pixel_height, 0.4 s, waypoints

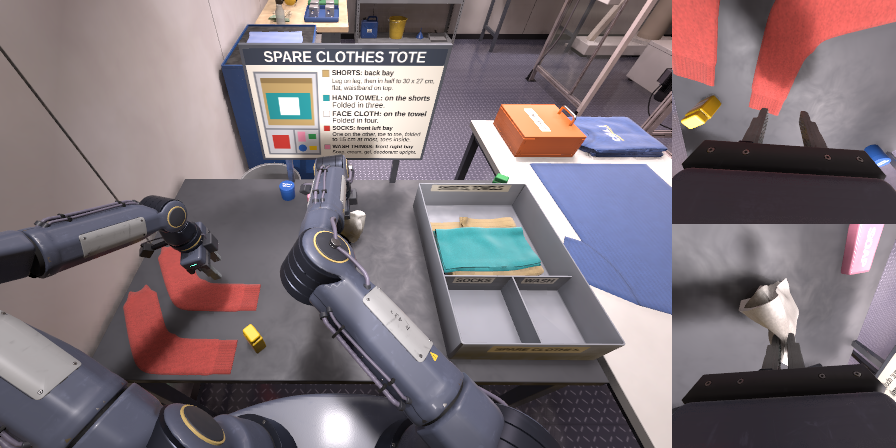R 29 651 610, 17 95 27, 0 -27 96, 8. L -311 653 424, 16 98 9, -26 -4 96, 45. Base. Head 0 49. Camera 783, 0 75 66, 100 0 0

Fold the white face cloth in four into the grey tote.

R345224109510500500497 L215265131 B500500500 E500499
